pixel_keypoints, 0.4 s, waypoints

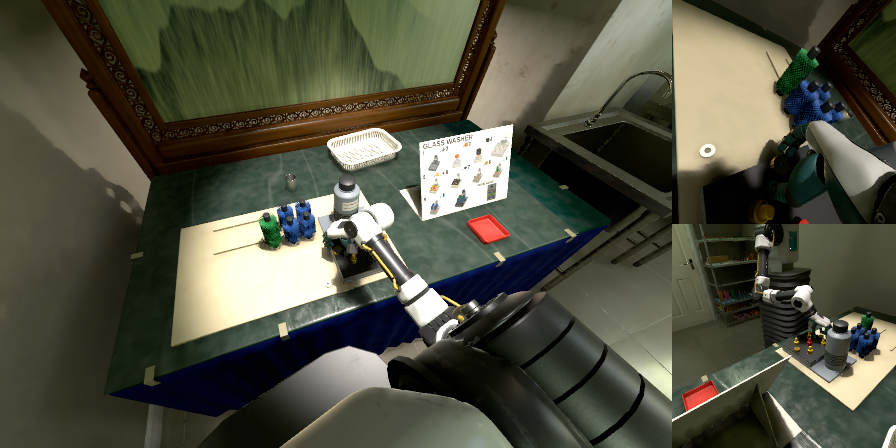R 7 84 818, 0 65 76, -87 -37 31, 44, tips 15 17 125, 23 76 126, 6 77 125, -10 41 64, -22 40 58. Base. Head -32 49. Camera 745, 0 -65 -76

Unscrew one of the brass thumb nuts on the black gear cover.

R496495515506537511487524515t500500500i500500500m500501500r500499501l501500501 B500500500 E500500
